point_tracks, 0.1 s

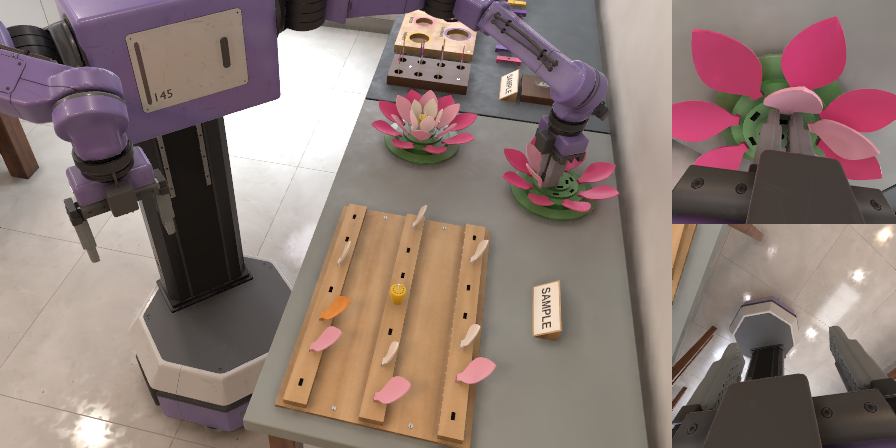R -280 16 843, -1 71 70, -86 35 -37, 94. L 425 -93 1235, -1 71 70, -29 -68 68, 11. Base. Camera 840, 1 -71 -70
0: (107.8, 166.5, 0.758)
1: (169.7, 220.0, 0.864)
2: (87.6, 250.1, 0.822)
10: (563.8, 127.4, 1.150)
11: (543.6, 171.8, 1.245)
12: (551.7, 181.5, 1.224)
base: (0.000, 0.000, 0.000)

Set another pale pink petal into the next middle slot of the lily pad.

0: (107.8, 166.5, 0.758)
1: (169.8, 220.0, 0.864)
2: (87.6, 250.1, 0.822)
10: (563.9, 127.5, 1.150)
11: (541.8, 169.6, 1.250)
12: (553.7, 184.0, 1.219)
